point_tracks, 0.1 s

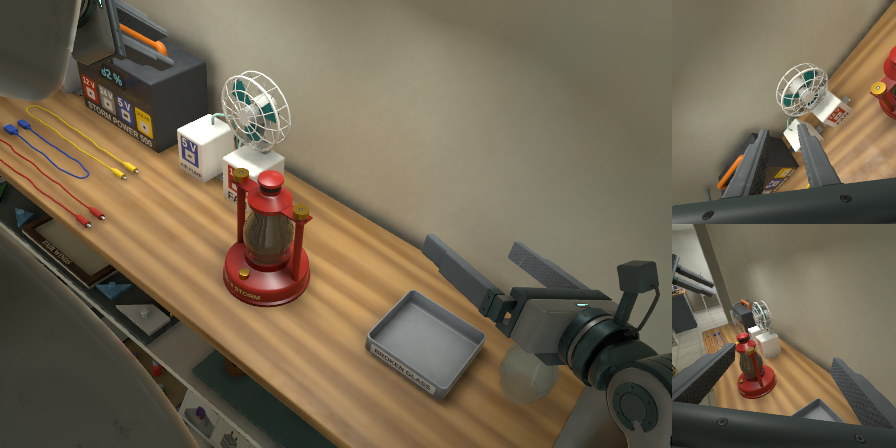R 170 32 707, -42 -45 79, 86 8 50, 128. L -263 -261 885, 33 5 94, 24 96 -13, 37. Camera 793, 11 -74 -67
0: (548.5, 306.9, 0.613)
1: (429.0, 246.6, 0.670)
2: (521.5, 253.4, 0.745)
10: (101.4, 17.5, 0.772)
11: (162.0, 65.0, 0.881)
12: (154.2, 29.9, 0.889)

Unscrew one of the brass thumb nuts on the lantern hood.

0: (548.5, 307.0, 0.612)
1: (428.9, 246.7, 0.670)
2: (521.4, 253.4, 0.744)
10: (109.4, 18.2, 0.775)
11: (164.4, 71.6, 0.884)
12: (163.0, 35.7, 0.892)
